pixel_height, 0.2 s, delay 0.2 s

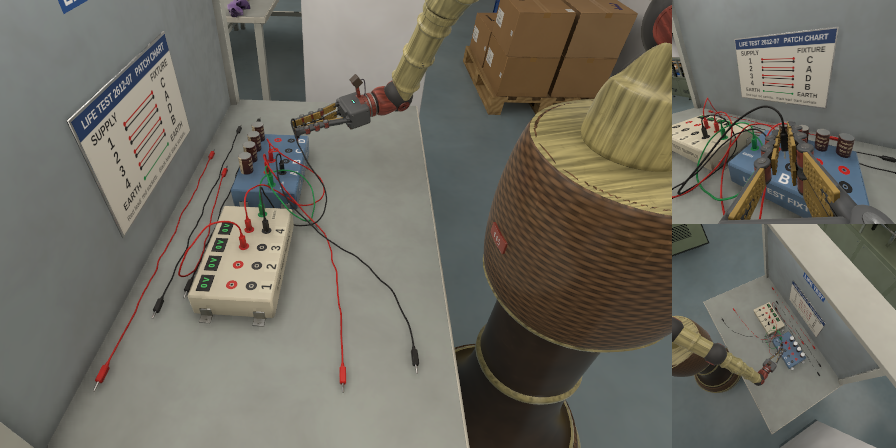R -88 566 982, -93 17 -33, -34 -5 94, 11. Base. Camera 730, 0 68 73, 100 0 0

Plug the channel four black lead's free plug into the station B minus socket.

R290138128491507508489
